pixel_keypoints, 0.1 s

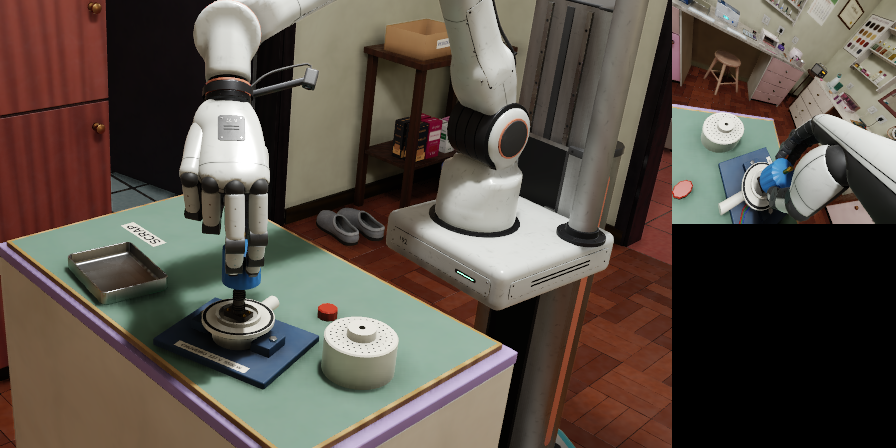R -123 35 1149, -7 90 42, 13 43 -90, 44, tips 22 33 177, 34 98 178, 8 98 178, -15 61 79, -31 60 72. Base. Camera 671, 8 -91 -42

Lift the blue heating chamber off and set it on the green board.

R415387525412500518409523530t502521495i498488497m500490497r500501500l501500500 B500500500
